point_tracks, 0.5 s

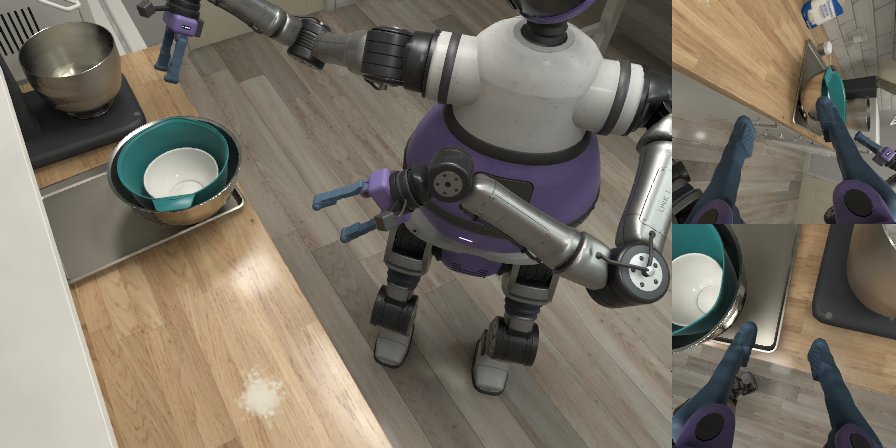R -359 -329 1264, -35 85 38, -48 -52 71, 60. L -1 -10 997, -84 31 45, -54 -64 -55, 70. Camera 970, 0 -61 -79
0: (180.8, 12.8, 1.218)
1: (171.7, 75.0, 1.235)
2: (161.3, 62.4, 1.292)
10: (397.6, 192.9, 0.943)
11: (319.7, 199.2, 0.972)
12: (348.5, 233.6, 1.022)

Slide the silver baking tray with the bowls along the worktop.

done
